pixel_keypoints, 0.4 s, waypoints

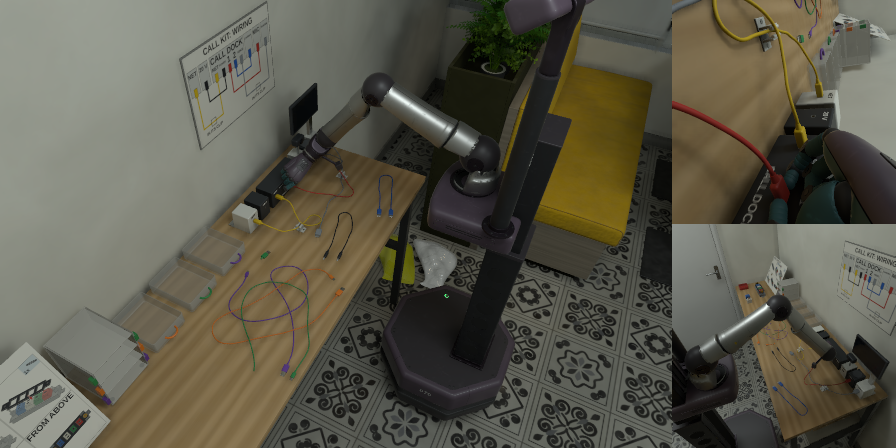R -181 -144 1887, -57 37 74, -40 66 -64, 4, tips 20 33 107, 18 59 108, 7 45 63, -10 43 56, -22 42 51. Base. Camera 2112, 0 -70 -72

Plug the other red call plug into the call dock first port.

R467418500453436502449444498t501495501i500504500m500500500r500499501l501499501 B500500500
